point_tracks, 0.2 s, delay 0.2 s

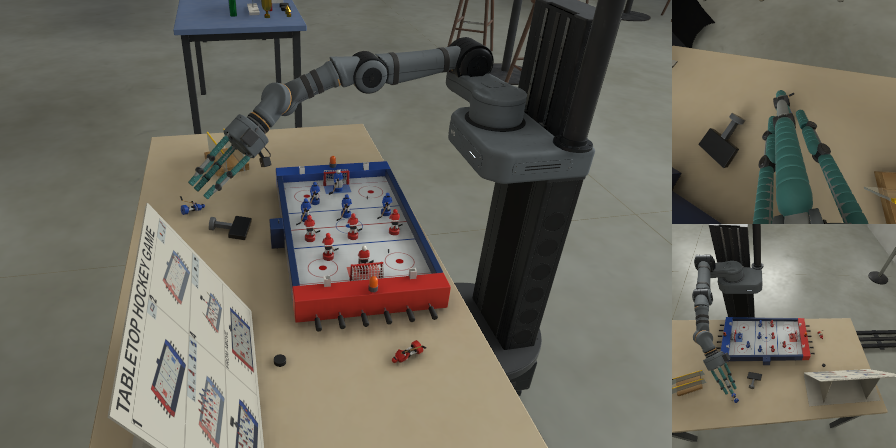R -332 -92 1360, -64 76 -15, -77 -62 17, 39. Base. Camera 739, 1 -83 -55
0: (232.4, 149.7, 1.378)
1: (208.7, 193.0, 1.356)
2: (191.1, 178.3, 1.365)
base: (0.000, 0.000, 0.000)

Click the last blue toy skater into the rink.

0: (229.2, 160.4, 1.383)
1: (205.3, 203.6, 1.361)
2: (188.0, 188.9, 1.372)
